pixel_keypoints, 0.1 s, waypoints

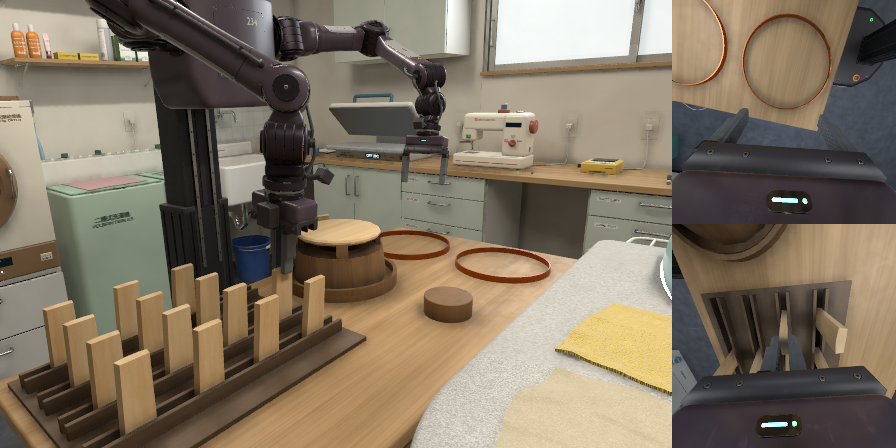R -91 68 798, -6 94 33, 75 26 -61, 11. L 245 -126 1328, -8 99 8, -84 -12 54, 100. Base. Camera 401, -3 -97 -26

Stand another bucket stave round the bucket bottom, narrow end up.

R447438494442538490449544499 L590368500566430500606434500 B500500500
